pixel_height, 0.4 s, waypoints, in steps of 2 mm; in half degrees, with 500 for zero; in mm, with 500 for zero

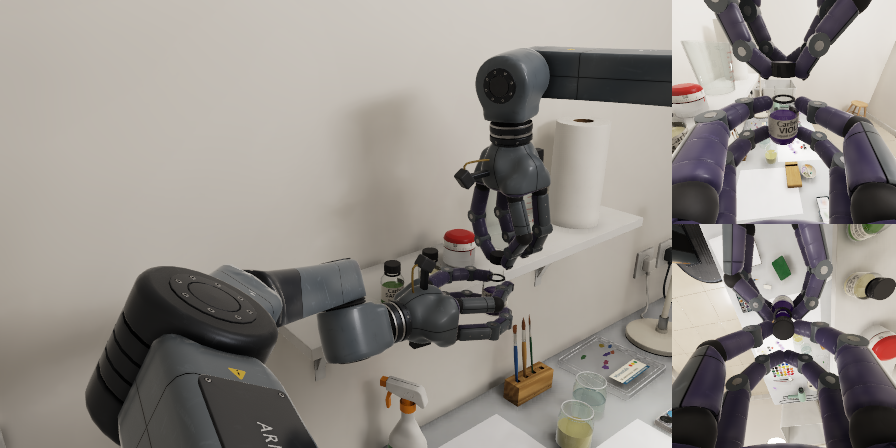R 260 387 851, 8 100 4, -42 0 91, 20, tips 22 -20 175, 22 19 175, -22 5 175, -22 -7 175. L 234 456 836, 87 6 49, 49 0 -87, 26, tips 22 22 175, 22 -24 175, -22 -26 175, -22 24 175. Camera 1696, -1 36 93, 100 3 0

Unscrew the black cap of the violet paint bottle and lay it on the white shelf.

R514244660501585501485t500530485i503457475m500457469r500541470 L480296620500497500485t499470485i503544477m503544478r503454474
